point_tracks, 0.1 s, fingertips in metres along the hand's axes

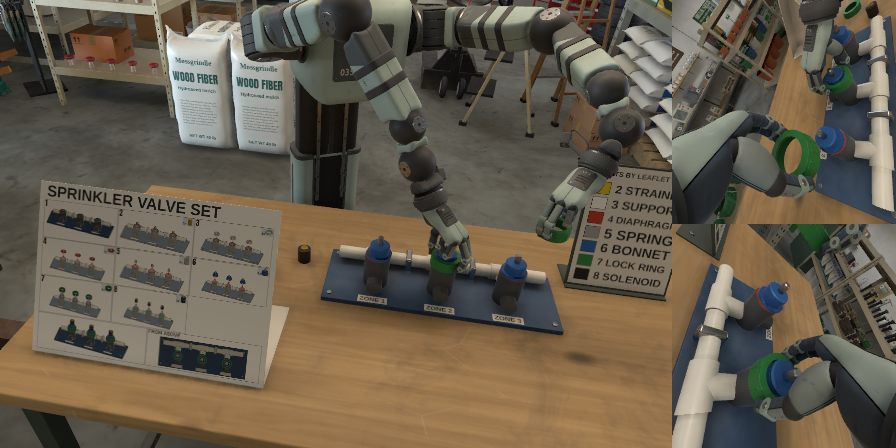R 219 68 965, -5 81 59, 69 46 -57, 52, tips 12 7 105, 20 72 105, 5 72 105, -8 36 47. L 405 5 894, -5 82 58, 76 -35 55, 54, tips 13 -6 105, 20 -73 105, 5 -72 105, -8 -35 51. Base. Camera 707, 4 -81 -58
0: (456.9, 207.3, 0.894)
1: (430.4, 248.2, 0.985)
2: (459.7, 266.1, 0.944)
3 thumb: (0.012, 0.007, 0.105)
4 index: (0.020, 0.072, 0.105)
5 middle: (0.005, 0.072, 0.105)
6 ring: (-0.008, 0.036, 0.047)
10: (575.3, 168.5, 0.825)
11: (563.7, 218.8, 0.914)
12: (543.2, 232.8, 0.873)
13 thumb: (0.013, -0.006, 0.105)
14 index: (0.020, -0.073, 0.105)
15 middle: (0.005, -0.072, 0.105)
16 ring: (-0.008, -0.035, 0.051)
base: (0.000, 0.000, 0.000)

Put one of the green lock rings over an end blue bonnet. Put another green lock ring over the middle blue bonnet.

0: (457.9, 207.3, 0.894)
1: (438.6, 248.5, 0.985)
2: (452.8, 266.2, 0.942)
3 thumb: (0.014, 0.023, 0.104)
4 index: (0.019, 0.065, 0.105)
5 middle: (0.005, 0.063, 0.104)
10: (575.2, 168.8, 0.824)
11: (561.8, 220.3, 0.910)
12: (545.3, 231.6, 0.877)
13 thumb: (0.012, -0.012, 0.105)
14 index: (0.020, -0.071, 0.105)
15 middle: (0.006, -0.067, 0.105)
